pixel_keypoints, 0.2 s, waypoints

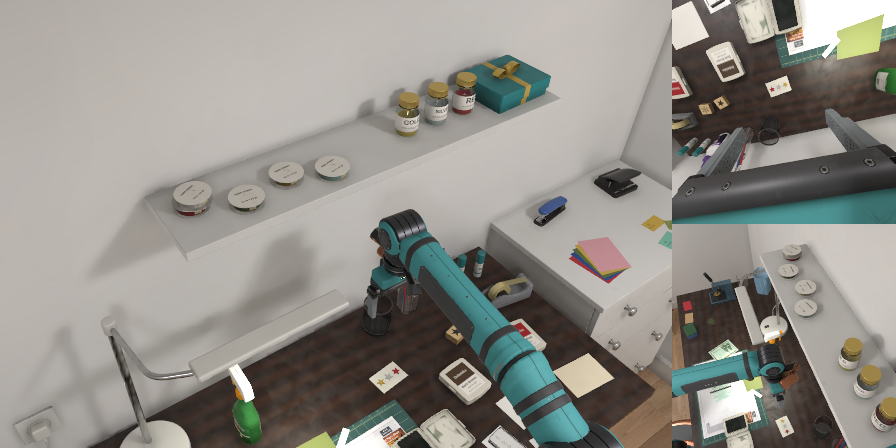R 133 180 1496, -3 73 69, -84 36 -41, 110. Camera 1449, 1 -75 -66

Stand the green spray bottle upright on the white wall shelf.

R558640474572655485524686494
